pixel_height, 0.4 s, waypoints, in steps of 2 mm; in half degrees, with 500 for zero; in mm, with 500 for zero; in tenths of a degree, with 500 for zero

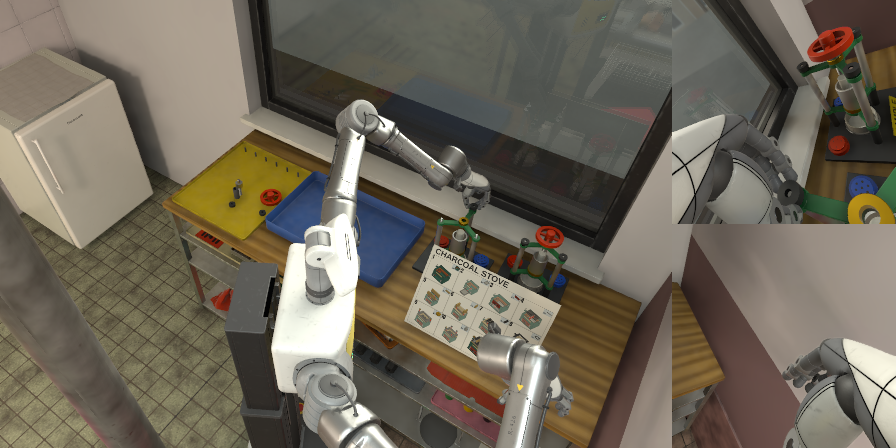R 418 1152 530, 0 100 0, 100 0 -8, 104, tips 9 -10 133, 25 112 135, 6 113 135, -11 113 131. L 468 1367 1336, -1 100 0, -99 -1 -13, 20, tips 16 -32 134, 26 -69 135, 7 -68 134, -11 -44 64. Base. Camera 2407, -1 74 67, 100 1 0

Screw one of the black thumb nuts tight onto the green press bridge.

R529398627t500500500m500500500r500500500 L473204520500559499485t501487497i499508498m500505498r500499497 B500500500
